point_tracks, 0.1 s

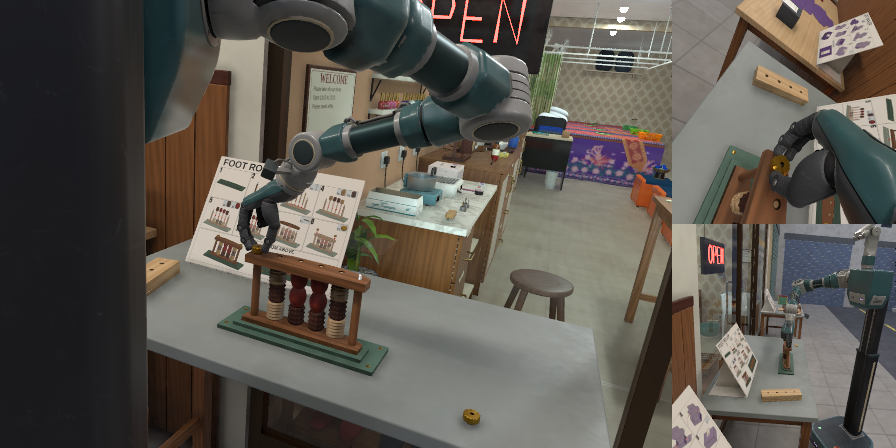R -149 41 978, -7 96 26, -85 -20 49, 19, tips 16 32 123, 23 65 125, 6 67 125, -10 41 57, -21 41 52. Base. Camera 504, 9 -96 -28
0: (260.4, 183.1, 0.947)
1: (266.0, 246.1, 0.969)
2: (250.5, 241.7, 0.988)
3: (0.016, 0.032, 0.123)
4: (0.023, 0.065, 0.125)
5: (0.006, 0.067, 0.125)
6: (-0.010, 0.041, 0.057)
7: (-0.021, 0.041, 0.052)
base: (0.000, 0.000, 0.000)

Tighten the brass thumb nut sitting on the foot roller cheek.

0: (261.3, 183.5, 0.946)
1: (261.9, 246.1, 0.968)
2: (255.2, 242.6, 0.986)
3: (0.017, 0.041, 0.120)
4: (0.022, 0.060, 0.124)
5: (0.006, 0.059, 0.123)
6: (-0.010, 0.042, 0.056)
7: (-0.021, 0.041, 0.051)
